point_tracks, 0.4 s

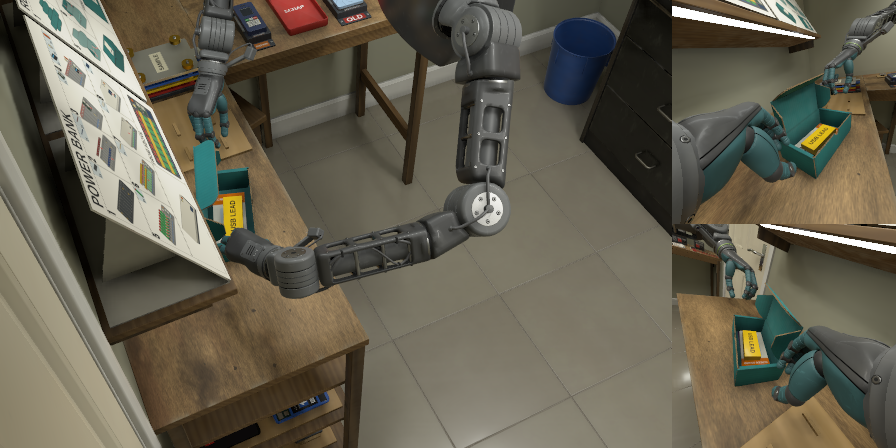R -263 -194 1650, 16 77 62, -44 61 -66, 28, tips 15 25 124, 24 68 126, 6 68 125, -10 40 66. L -170 48 1467, -9 13 99, 89 46 2, 28, tips 15 -25 124, 21 -68 125, 4 -68 125, -13 -69 122. Base. Camera 2110, 0 -60 -80
0: (203.4, 88.8, 1.576)
1: (223.4, 130.5, 1.666)
2: (211.8, 141.9, 1.635)
3: (0.015, 0.025, 0.124)
4: (0.024, 0.068, 0.126)
5: (0.006, 0.068, 0.125)
6: (-0.010, 0.040, 0.066)
10: (247.7, 240.5, 1.349)
11: (260.3, 252.7, 1.468)
12: (238.8, 241.5, 1.467)
13: (0.015, -0.025, 0.124)
14: (0.021, -0.068, 0.125)
15: (0.004, -0.068, 0.125)
16: (-0.013, -0.069, 0.122)
base: (0.000, 0.000, 0.000)

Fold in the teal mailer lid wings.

0: (229.5, 97.1, 1.564)
1: (235.6, 133.7, 1.667)
2: (230.6, 147.4, 1.634)
5: (0.006, 0.068, 0.126)
6: (-0.010, 0.040, 0.065)
10: (253.4, 221.5, 1.365)
11: (260.3, 254.2, 1.468)
12: (245.7, 235.9, 1.480)
13: (0.015, -0.026, 0.124)
14: (0.021, -0.069, 0.125)
